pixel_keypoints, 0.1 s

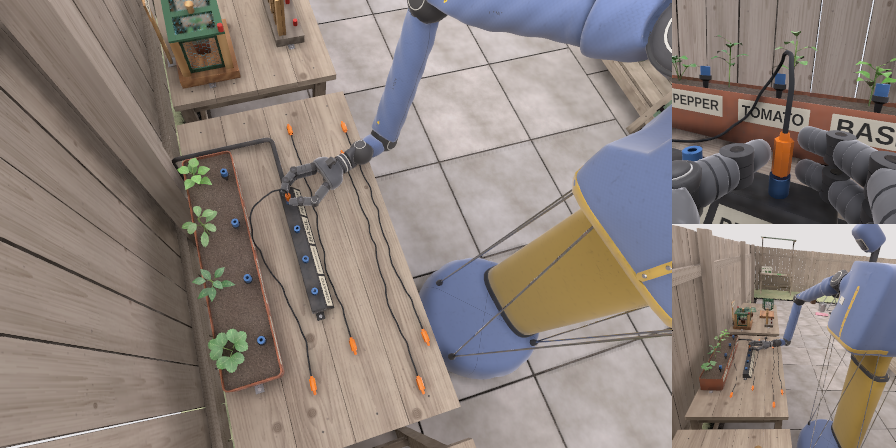R -137 -88 1207, -82 53 -22, -57 -78 26, 21, tips 0 -23 176, 15 21 178, -15 21 177. Base. Camera 1170, 5 -37 -93

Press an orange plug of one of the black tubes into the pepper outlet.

R486427499458465498450447500i500501500m500500500 B500500500
